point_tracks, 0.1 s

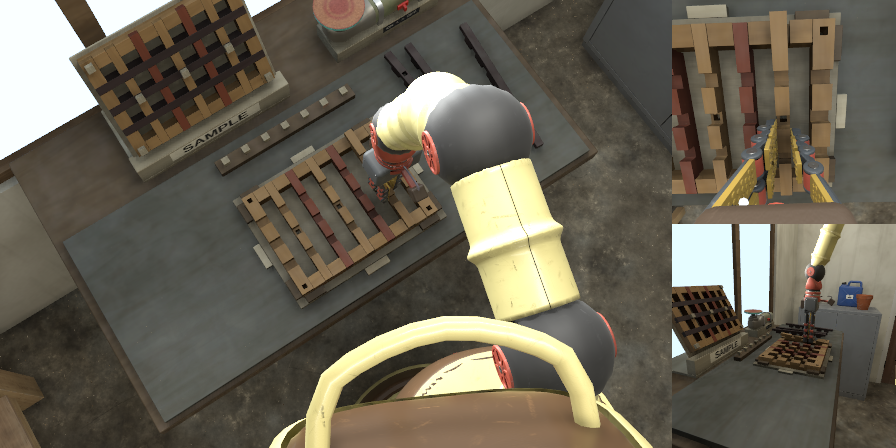R 95 -71 1489, 0 28 96, 84 -53 15, 15. Camera 1479, -1 -28 -96
0: (389.9, 162.8, 1.374)
1: (377.6, 190.1, 1.486)
2: (393.2, 180.3, 1.492)

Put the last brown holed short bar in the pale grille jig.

0: (389.4, 164.0, 1.378)
1: (381.0, 189.4, 1.492)
2: (389.8, 183.8, 1.495)
